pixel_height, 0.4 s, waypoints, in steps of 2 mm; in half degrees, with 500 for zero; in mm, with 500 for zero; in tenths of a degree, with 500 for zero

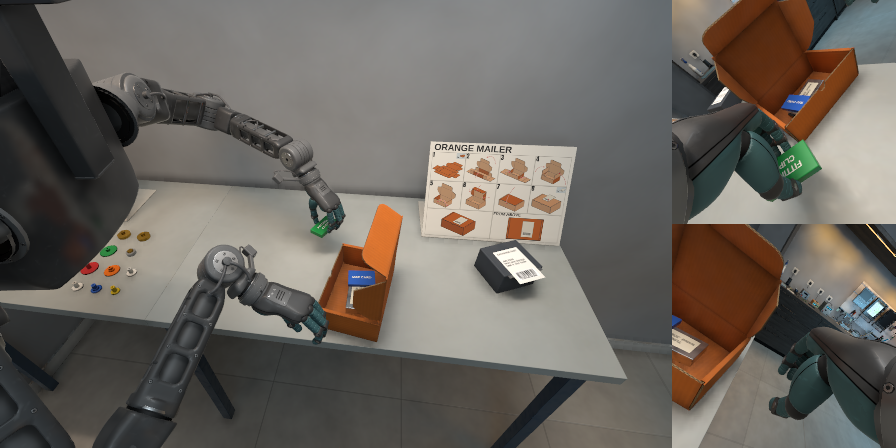R -72 620 383, 25 97 -7, 94 -26 -24, 34, tips 15 22 124, 21 71 125, 4 72 125, -12 72 122. L -48 656 747, 1 100 0, -78 0 63, 39, tips 15 -14 125, 22 -68 125, 3 -67 125, -13 -67 122. Base. Camera 1607, -2 66 75, 100 2 0

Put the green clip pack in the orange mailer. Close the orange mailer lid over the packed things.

R325326508552497501499t500500500i500500500m500500499r500500500 L335238495500488500484t499482498i500508498m501506498r501502500 B500500500
